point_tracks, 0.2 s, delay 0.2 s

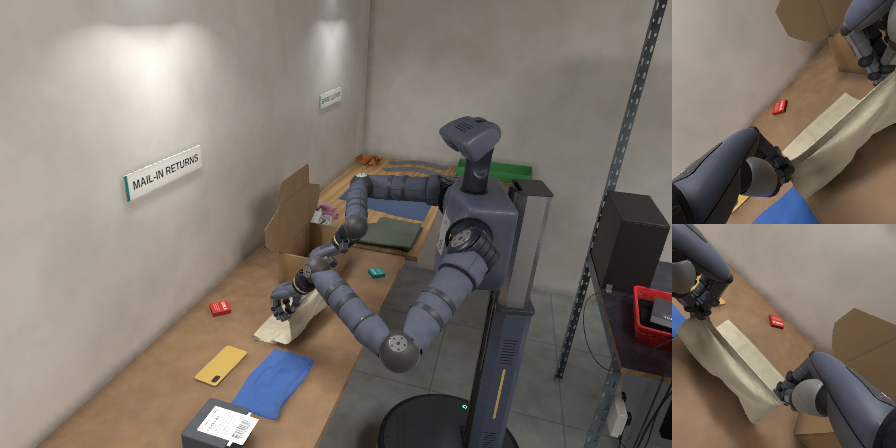R -53 179 1582, -5 91 41, -98 -13 16, 0, tips 14 50 123, 23 49 125, 2 49 126, -12 46 122, -28 49 110. L -139 264 1427, -5 90 42, 83 28 -49, 0, tips 13 -46 123, 21 -50 126, 2 -47 125, -12 -47 122, -28 -49 109. Base. Camera 1742, 3 -91 -41
0: (320.2, 245.1, 1.533)
1: (321.7, 278.5, 1.581)
2: (315.7, 277.6, 1.584)
3: (0.014, 0.050, 0.123)
4: (0.023, 0.049, 0.125)
5: (0.002, 0.049, 0.126)
6: (-0.012, 0.046, 0.122)
7: (-0.028, 0.049, 0.110)
10: (288.3, 278.0, 1.376)
11: (290.5, 314.2, 1.422)
12: (285.2, 311.7, 1.432)
13: (0.013, -0.046, 0.123)
14: (0.021, -0.050, 0.126)
15: (0.002, -0.047, 0.125)
16: (-0.012, -0.047, 0.122)
17: (-0.028, -0.049, 0.109)
base: (0.000, 0.000, 0.000)

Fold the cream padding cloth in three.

0: (314.3, 246.5, 1.547)
1: (316.0, 279.6, 1.595)
2: (310.0, 278.7, 1.598)
3: (0.019, 0.078, 0.109)
4: (0.018, 0.031, 0.117)
5: (0.005, 0.038, 0.120)
7: (-0.028, 0.050, 0.110)
10: (283.0, 279.6, 1.388)
11: (285.4, 315.5, 1.434)
12: (280.1, 313.1, 1.444)
13: (0.019, -0.073, 0.109)
14: (0.019, -0.032, 0.117)
15: (0.005, -0.040, 0.120)
17: (-0.028, -0.050, 0.109)
